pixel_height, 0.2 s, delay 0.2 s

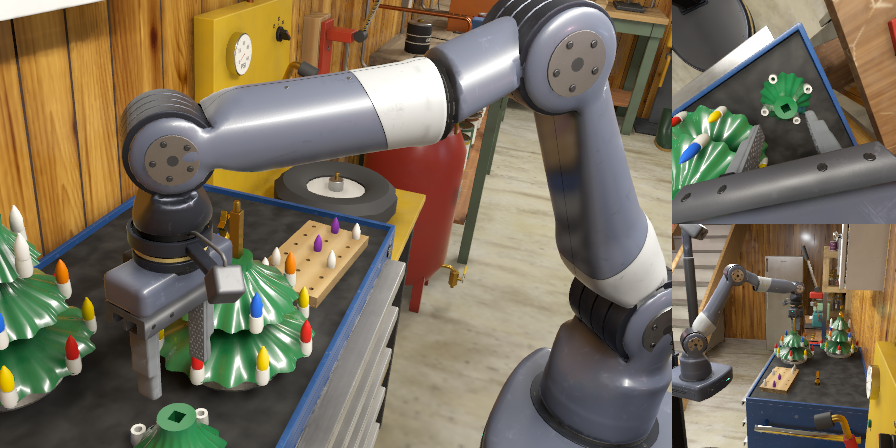R -115 411 479, 0 100 1, -52 1 -85, 55. Base. Camera 529, 4 46 89, 100 -9 0

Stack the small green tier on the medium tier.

R176379103500500500500 B500500500
